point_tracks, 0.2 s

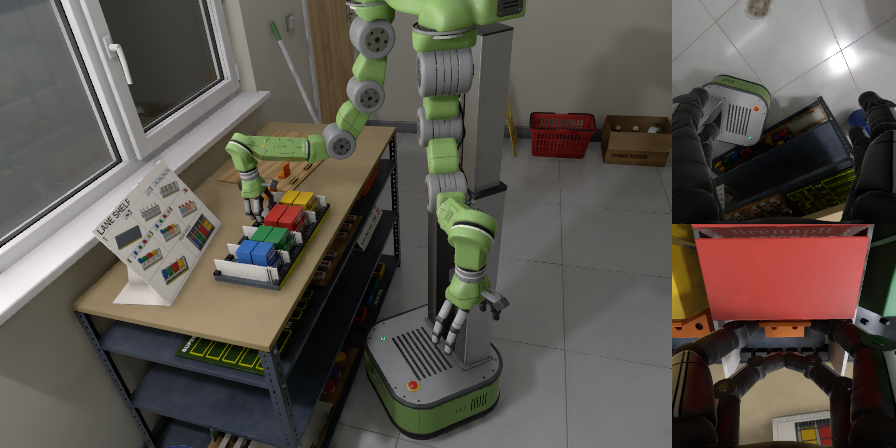R -244 -26 1661, 19 83 52, -32 55 -77, 39, tips 19 -27 146, 18 28 146, -18 5 139, -18 -5 139. L 283 223 1073, 10 82 56, -81 40 -44, 126, tips 18 74 147, 18 -74 147, -18 -74 147, -18 74 147. Base. Camera 957, -10 -82 -56
0: (252.1, 184.0, 1.599)
1: (265.8, 210.6, 1.684)
2: (258.2, 220.1, 1.639)
3: (0.019, -0.027, 0.146)
4: (0.018, 0.028, 0.146)
5: (-0.018, 0.005, 0.139)
6: (-0.018, -0.005, 0.139)
10: (468.4, 284.3, 1.006)
11: (441.6, 343.1, 1.042)
12: (488.4, 310.2, 1.105)
13: (0.018, 0.074, 0.147)
14: (0.018, -0.074, 0.147)
15: (-0.018, -0.074, 0.147)
16: (-0.018, 0.074, 0.147)
base: (0.000, 0.000, 0.000)

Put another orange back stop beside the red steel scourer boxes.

0: (252.2, 184.3, 1.600)
1: (264.9, 212.1, 1.680)
2: (259.2, 219.2, 1.646)
3: (0.019, 0.005, 0.133)
4: (0.018, -0.016, 0.125)
5: (-0.018, -0.013, 0.129)
6: (-0.018, 0.013, 0.129)
10: (468.2, 284.5, 1.006)
11: (441.4, 343.2, 1.041)
12: (488.2, 310.3, 1.105)
